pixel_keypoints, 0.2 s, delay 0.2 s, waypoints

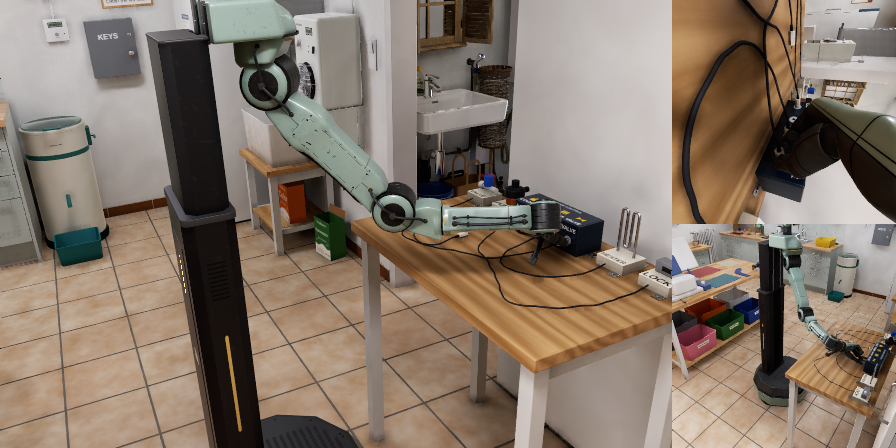R 591 44 1628, 76 37 53, -41 -36 84, 1, tips 17 43 149, 21 71 151, 8 54 76, -13 52 67. Base. Camera 753, -5 -92 -39

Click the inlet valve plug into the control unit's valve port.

R698494502726522504722520500t508544478i508457477m500500500r500499501 B500500500
